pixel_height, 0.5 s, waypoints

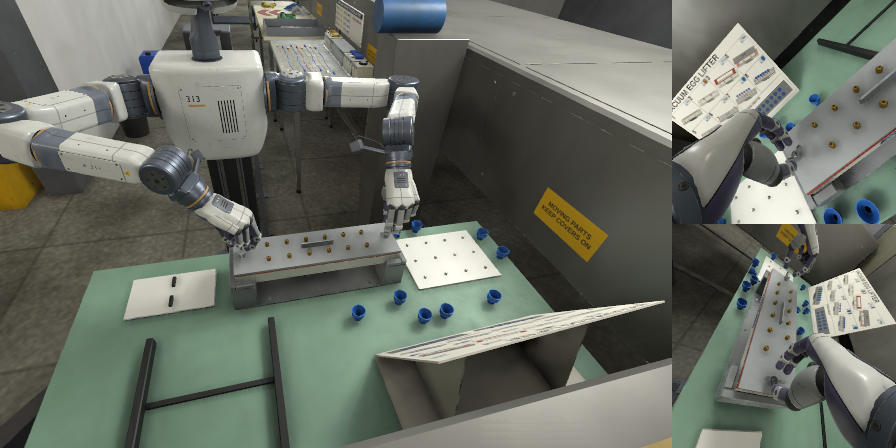R -192 536 543, 0 100 0, 100 0 -3, 22, tips 15 29 124, 24 65 125, 6 66 125, -10 40 67, -22 39 60. L 160 535 630, 0 100 0, -10 0 99, 22, tips 15 -28 124, 24 -65 125, 6 -65 125, -10 -40 66, -21 -39 60. Base. Camera 690, 3 65 76, 100 -5 0

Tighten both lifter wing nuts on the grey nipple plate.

R240250130500501500501t500500500i500500500m500500500r500500500l500500500 L387228138500491500499t500500500i500500500m500500499r499500500l500500500 B500500500
